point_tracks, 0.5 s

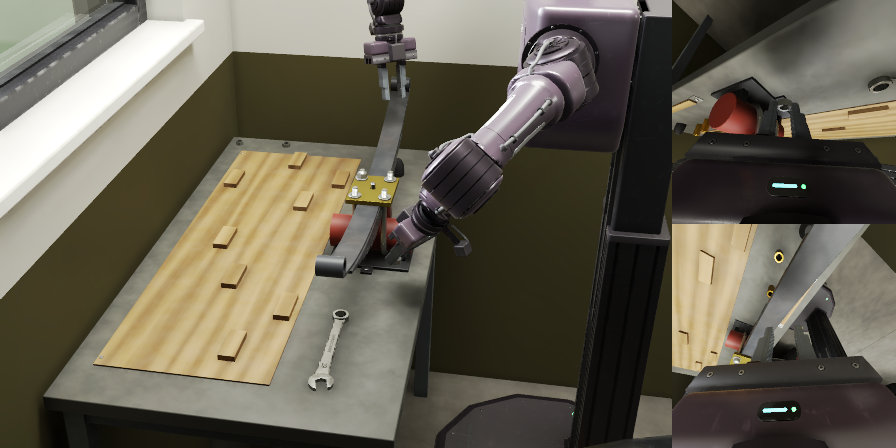R 131 -295 2079, 10 96 26, 92 -19 35, 29. L 119 63 1811, -41 55 73, -68 35 -64, 18. Base. Camera 988, -1 -88 -48
0: (388.3, 39.1, 2.047)
1: (383.1, 94.2, 2.070)
2: (402.3, 91.2, 2.088)
10: (424.3, 221.2, 1.723)
11: (389.1, 258.2, 1.799)
12: (401.4, 251.1, 1.823)
base: (0.000, 0.000, 0.000)

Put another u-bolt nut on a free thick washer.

0: (387.9, 39.3, 2.047)
1: (382.7, 94.4, 2.070)
2: (402.0, 91.3, 2.088)
10: (407.2, 175.1, 1.685)
11: (390.0, 207.1, 1.788)
12: (399.8, 206.0, 1.792)
